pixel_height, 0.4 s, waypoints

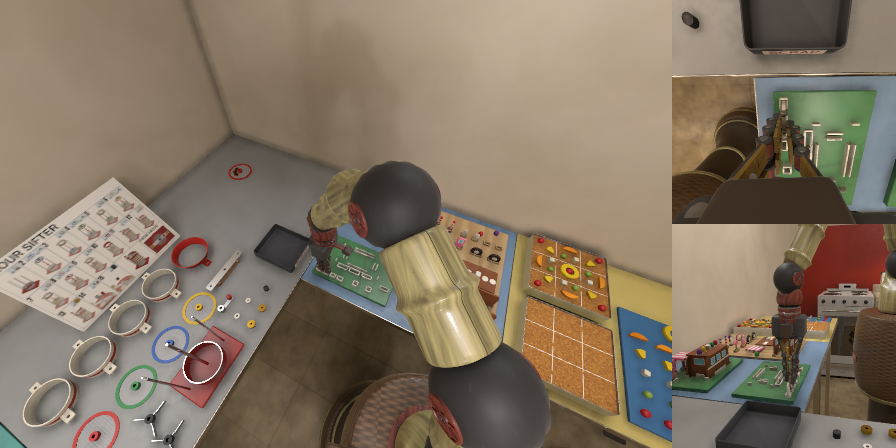R -33 867 446, 0 100 -1, 42 1 91, 6. Base. Camera 934, 0 81 59, 100 0 0

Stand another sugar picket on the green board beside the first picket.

R325266058500500500501 B500500500
